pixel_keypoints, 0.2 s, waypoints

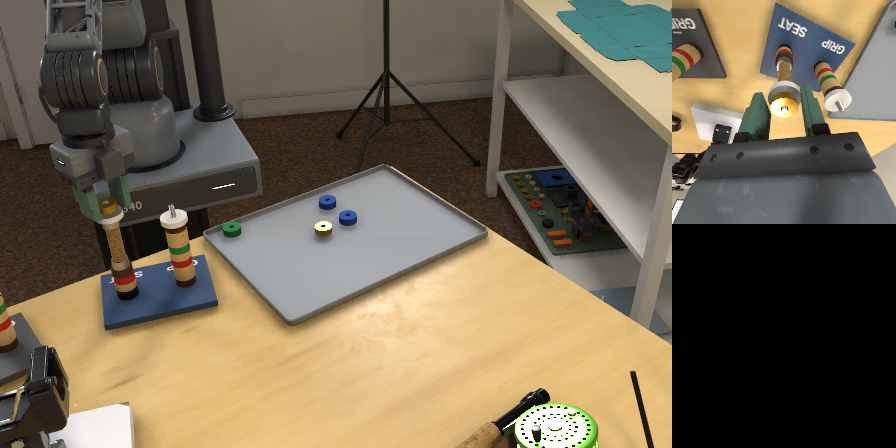R -331 -31 1075, 4 84 55, 67 -43 61, 39. Base. Camera 729, -4 -84 -55

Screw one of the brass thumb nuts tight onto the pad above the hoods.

R252354500259482494280451505 B500500500
